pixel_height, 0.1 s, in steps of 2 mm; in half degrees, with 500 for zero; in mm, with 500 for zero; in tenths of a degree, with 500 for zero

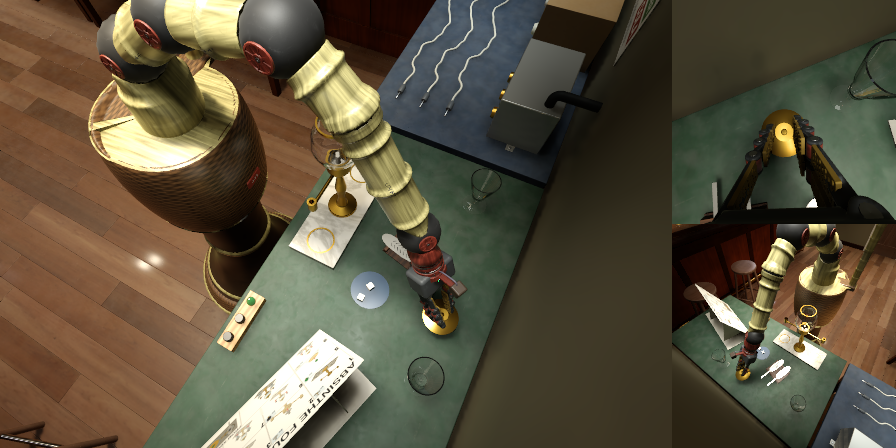R 190 934 230, 28 90 -33, -76 0 -65, 29. Base. Camera 1862, -6 89 45, 100 6 0

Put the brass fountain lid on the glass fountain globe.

R439299486500500500471 B500500500
